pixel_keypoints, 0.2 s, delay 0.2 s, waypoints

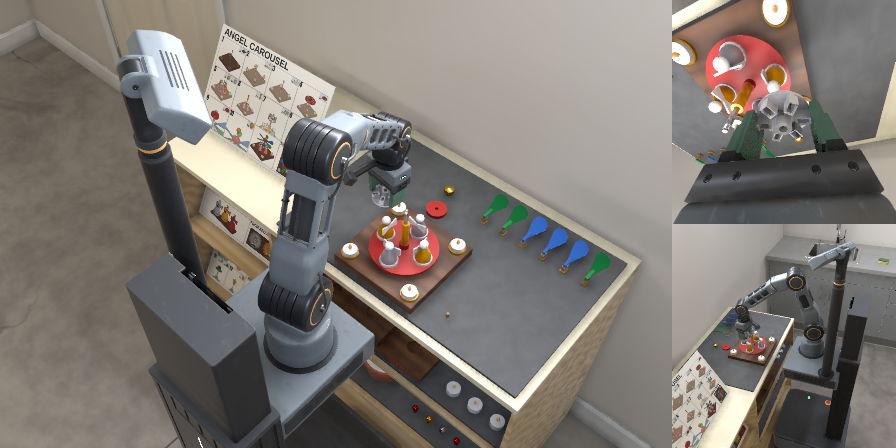R 117 -74 1688, 1 65 76, -63 -59 51, 58. Base. Camera 1421, -2 -65 -76

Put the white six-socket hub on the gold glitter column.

R569389484577458486554435482 B500500501
